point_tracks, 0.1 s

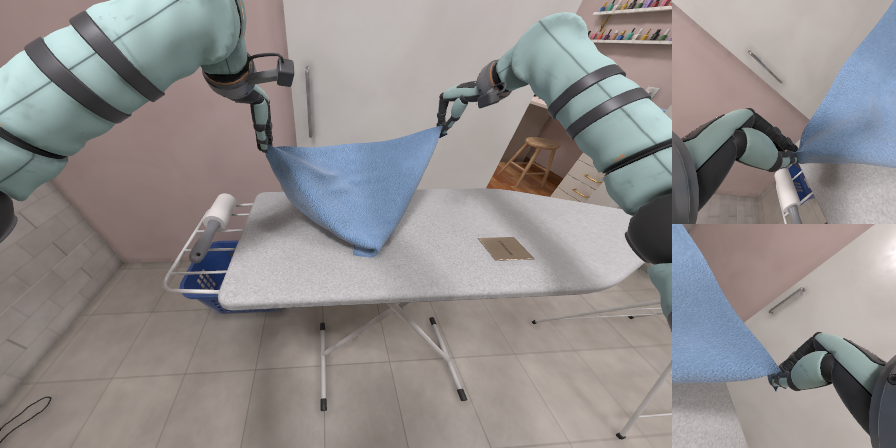R 244 -219 516, -1 56 83, -49 -73 49, 0, tips 12 34 105, 14 43 106, 4 39 106. L -129 -148 412, -1 73 68, 7 68 -73, 0, tips 12 -31 105, 18 -41 105, 3 -38 105. Camera 1247, 2 -77 -64
0: (467.0, 68.9, 0.416)
1: (444.3, 130.1, 0.511)
2: (438.1, 125.6, 0.521)
3: (0.012, 0.034, 0.105)
4: (0.014, 0.043, 0.106)
5: (0.004, 0.039, 0.106)
10: (248.0, 63.0, 0.330)
11: (263.8, 144.9, 0.405)
12: (265.6, 140.3, 0.419)
13: (0.012, -0.031, 0.105)
14: (0.018, -0.041, 0.105)
15: (0.003, -0.038, 0.105)

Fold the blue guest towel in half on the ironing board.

0: (473.5, 47.5, 0.397)
1: (446.9, 113.7, 0.496)
2: (441.3, 108.6, 0.505)
3: (0.013, 0.051, 0.099)
4: (0.016, 0.031, 0.101)
5: (0.004, 0.034, 0.102)
10: (234.7, 36.2, 0.329)
11: (255.1, 120.7, 0.414)
12: (256.9, 115.8, 0.427)
13: (0.016, -0.060, 0.091)
14: (0.015, -0.022, 0.095)
15: (0.004, -0.029, 0.100)
